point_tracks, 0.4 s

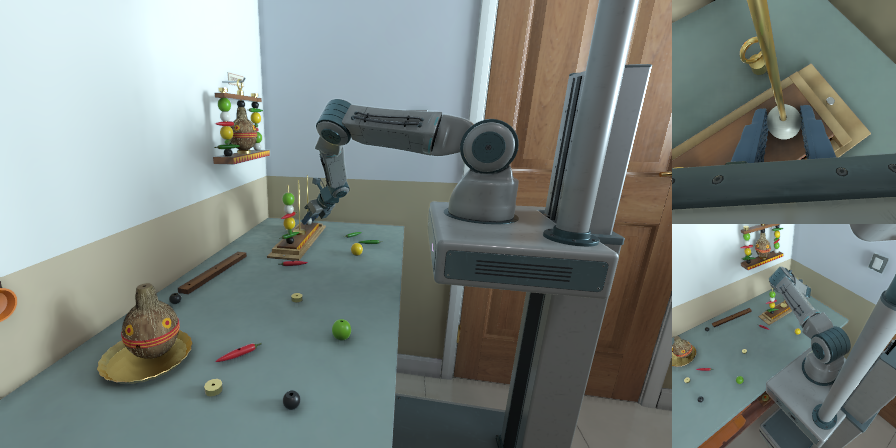R -111 -15 1413, -53 54 65, 66 -21 72, 30. Base. Camera 434, 1 -96 -28
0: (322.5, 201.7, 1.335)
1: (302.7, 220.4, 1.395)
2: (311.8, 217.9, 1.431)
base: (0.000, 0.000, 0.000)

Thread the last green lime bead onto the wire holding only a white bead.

0: (323.3, 201.0, 1.331)
1: (302.0, 220.2, 1.385)
2: (313.9, 216.9, 1.433)
